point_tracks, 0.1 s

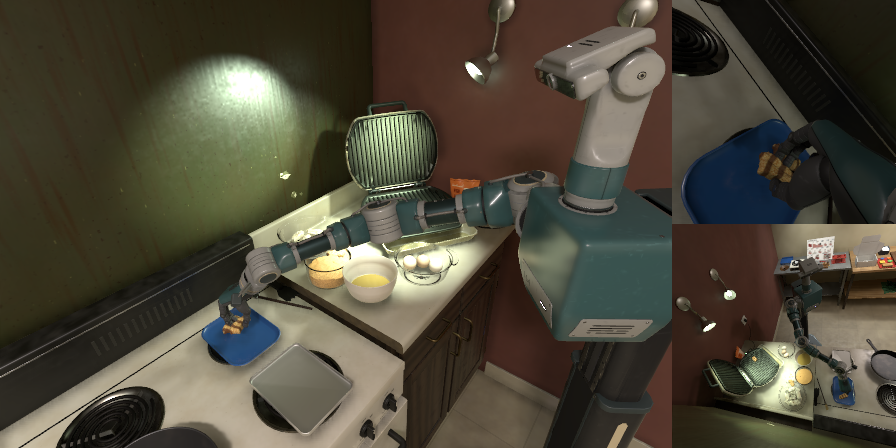R -266 267 981, 7 87 49, -95 -10 31, 21, tips 15 27 124, 24 64 126, 6 63 126, -10 41 62, -22 40 56. Base. Camera 714, -7 -87 -49
0: (228.4, 286.3, 0.922)
1: (244.3, 322.1, 0.974)
2: (231.3, 319.4, 0.987)
3: (0.015, 0.027, 0.124)
4: (0.024, 0.064, 0.126)
5: (0.006, 0.063, 0.126)
6: (-0.010, 0.041, 0.062)
7: (-0.022, 0.040, 0.056)
base: (0.000, 0.000, 0.000)

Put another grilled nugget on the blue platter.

0: (228.5, 286.2, 0.922)
1: (241.9, 321.5, 0.977)
2: (233.8, 319.8, 0.985)
3: (0.015, 0.033, 0.123)
4: (0.024, 0.061, 0.125)
5: (0.007, 0.060, 0.125)
7: (-0.021, 0.040, 0.056)
